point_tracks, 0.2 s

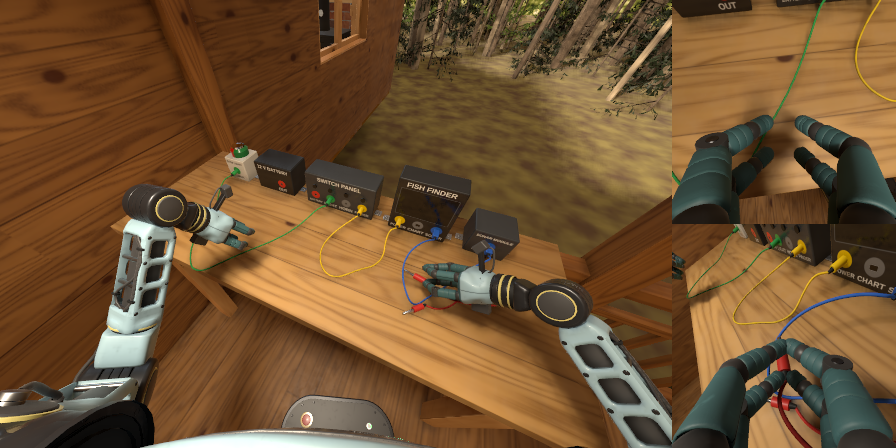R 221 123 530, -60 0 80, 79 -13 60, 0, tips 19 -2 131, 19 7 133, -19 10 132, -19 -7 131. L -245 27 583, 26 26 93, 85 40 -35, 20, tips 19 18 131, 19 -18 131, -19 -18 131, -19 18 131. Base. Camera 566, 0 -67 -74
0: (486.4, 286.3, 0.434)
1: (426.2, 276.0, 0.524)
2: (430.8, 273.8, 0.536)
3: (0.019, -0.002, 0.131)
4: (0.019, 0.007, 0.133)
5: (-0.019, 0.010, 0.132)
6: (-0.019, -0.007, 0.131)
10: (203.7, 220.7, 0.472)
11: (246.3, 236.5, 0.576)
12: (235.6, 230.2, 0.590)
13: (0.019, 0.018, 0.131)
14: (0.019, -0.018, 0.131)
15: (-0.019, -0.018, 0.131)
16: (-0.019, 0.018, 0.131)
base: (0.000, 0.000, 0.000)

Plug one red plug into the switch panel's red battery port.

0: (480.0, 283.8, 0.431)
1: (424.2, 268.7, 0.529)
2: (429.7, 268.0, 0.539)
3: (0.019, 0.025, 0.111)
4: (0.019, -0.036, 0.097)
5: (-0.019, -0.034, 0.098)
6: (-0.019, 0.032, 0.099)
10: (203.7, 220.7, 0.472)
11: (246.3, 236.5, 0.576)
12: (235.7, 230.2, 0.590)
